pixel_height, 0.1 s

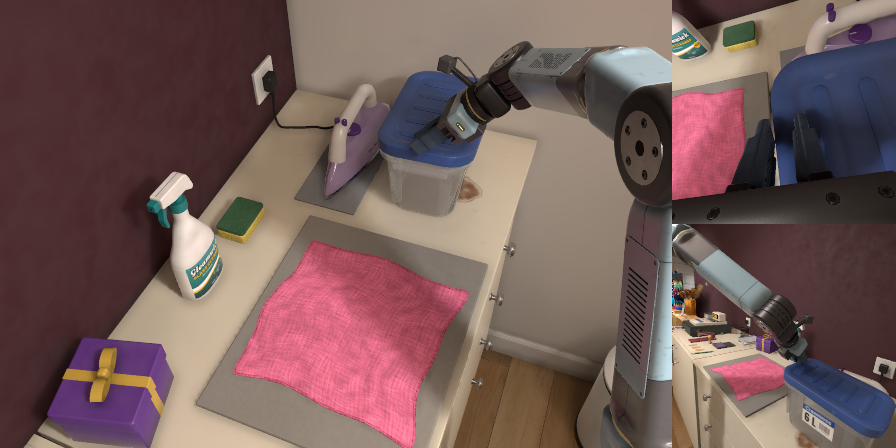R 116 759 894, -67 72 17, 34 10 93, 21. Camera 968, -4 74 68, 100 5 0

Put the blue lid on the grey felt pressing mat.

R421132229498500501480
